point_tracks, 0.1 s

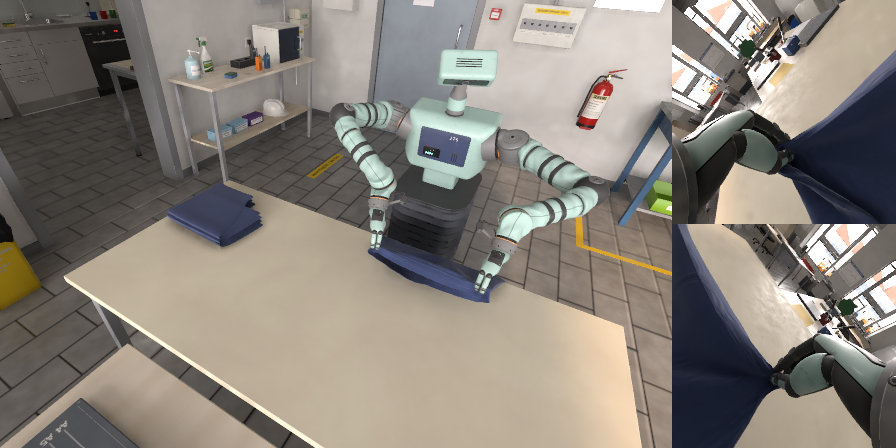R 125 66 1076, -7 84 53, -21 51 -83, 0, tips 15 37 103, 18 48 105, 4 44 103. L 400 174 952, -10 83 54, 54 -41 74, 0, tips 11 -38 102, 19 -48 105, 4 -49 105. Base. Camera 811, 5 -80 -60
0: (379.9, 211.1, 1.012)
1: (375.1, 242.2, 1.085)
2: (374.3, 245.8, 1.068)
3: (0.015, 0.037, 0.103)
4: (0.018, 0.048, 0.105)
5: (0.004, 0.044, 0.103)
10: (494.2, 251.7, 0.887)
11: (479.9, 283.8, 0.960)
12: (478.2, 287.8, 0.945)
13: (0.011, -0.038, 0.102)
14: (0.019, -0.048, 0.105)
15: (0.004, -0.049, 0.105)
base: (0.000, 0.000, 0.000)

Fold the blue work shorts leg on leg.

0: (374.9, 221.2, 1.005)
1: (370.3, 252.1, 1.077)
2: (369.5, 255.8, 1.060)
3: (0.018, 0.067, 0.083)
4: (0.016, 0.024, 0.092)
5: (0.004, 0.035, 0.098)
10: (489.6, 263.5, 0.881)
11: (475.8, 295.2, 0.953)
12: (474.2, 299.3, 0.938)
13: (0.018, -0.067, 0.083)
14: (0.016, -0.025, 0.092)
15: (0.004, -0.036, 0.098)
